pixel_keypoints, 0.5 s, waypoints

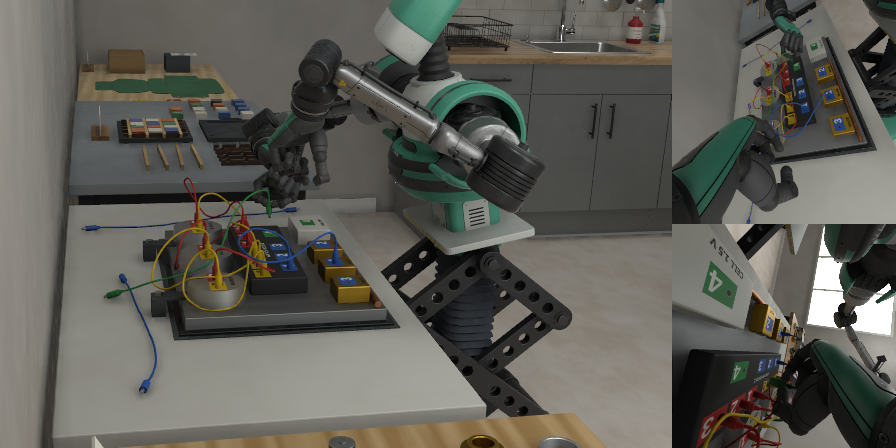R -136 -34 2026, -37 77 -51, 89 14 -44, 1, tips 18 34 106, 19 56 108, 7 45 64, -10 42 57, -22 42 52. L -40 -58 1640, 14 98 16, 54 6 -84, 11, tips 17 -28 106, 17 -66 108, 6 -43 74, -10 -41 66, -21 -39 60. Base. Camera 680, 4 -96 -29

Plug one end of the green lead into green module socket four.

R456418504429483502435484503t500504498i501495497m500500500r500500500l500500500 L464335500t500500500i500500500m500500500l500500500 B500500500
